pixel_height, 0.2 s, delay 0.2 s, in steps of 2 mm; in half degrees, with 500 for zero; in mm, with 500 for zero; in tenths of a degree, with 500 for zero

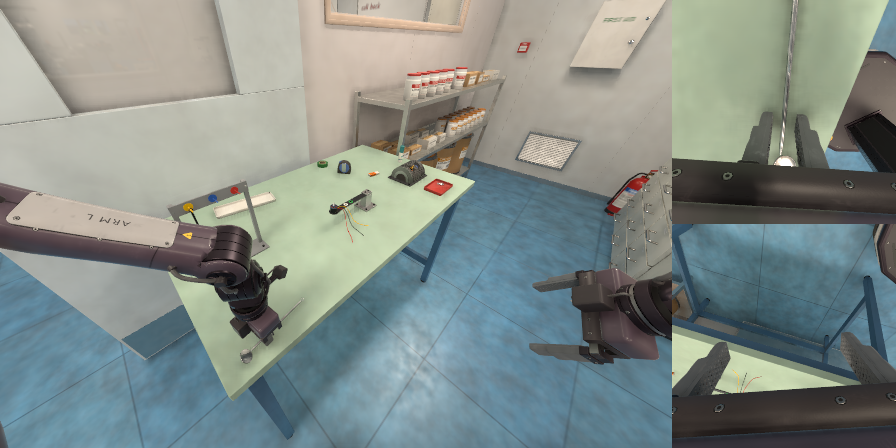R 370 381 212, -26 87 41, -48 26 -84, 110. L -171 536 249, 0 100 0, 79 0 -61, 22. Base. Camera 1369, 0 62 78, 100 0 0

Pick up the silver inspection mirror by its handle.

R541315494 L263335416500500500479 B500500500
